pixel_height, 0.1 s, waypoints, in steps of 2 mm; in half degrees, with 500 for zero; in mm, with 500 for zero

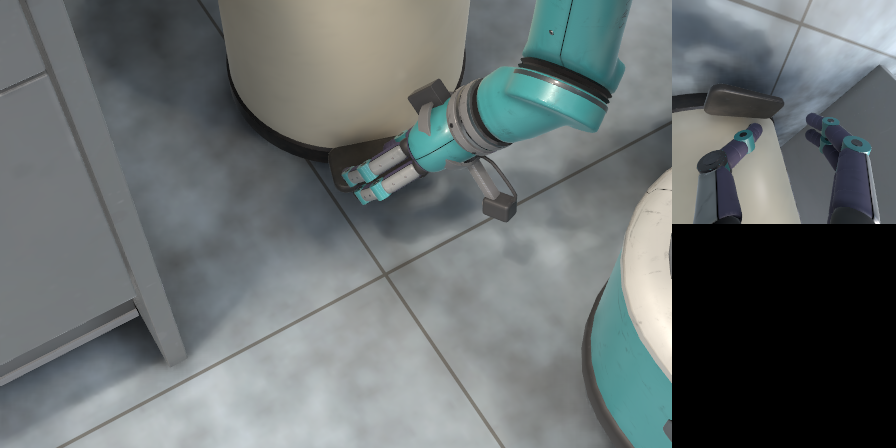R 17 855 554, -61 77 18, -56 -26 -78, 44, tips 0 -30 122, 10 29 123, -10 29 123. Camera 948, -2 87 50, 100 2 0

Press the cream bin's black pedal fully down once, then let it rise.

R375164045500501501501t500500500i500500500m500500500
